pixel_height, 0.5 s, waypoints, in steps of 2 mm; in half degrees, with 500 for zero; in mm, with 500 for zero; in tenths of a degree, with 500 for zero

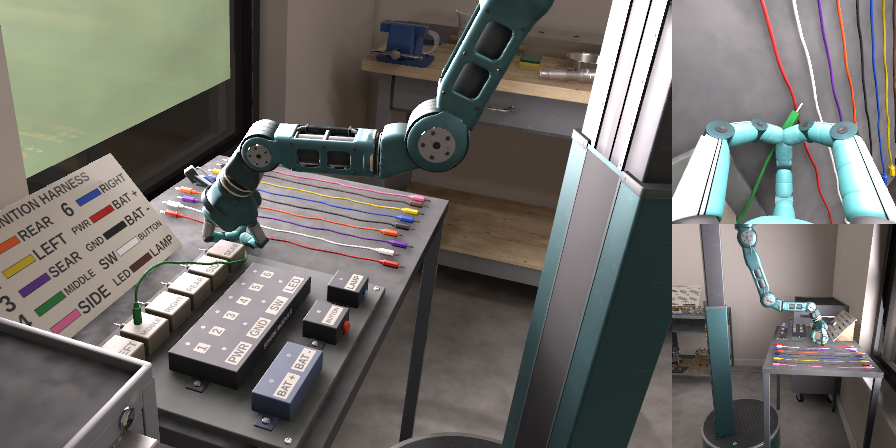R -138 592 1073, 6 85 52, 91 -26 32, 1, tips 0 -9 136, 6 3 135, -9 5 135. Base. Camera 1397, 3 46 89, 100 -6 0

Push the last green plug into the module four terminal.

R240231408500500500499t500504498i498499498m503498498 B500500500
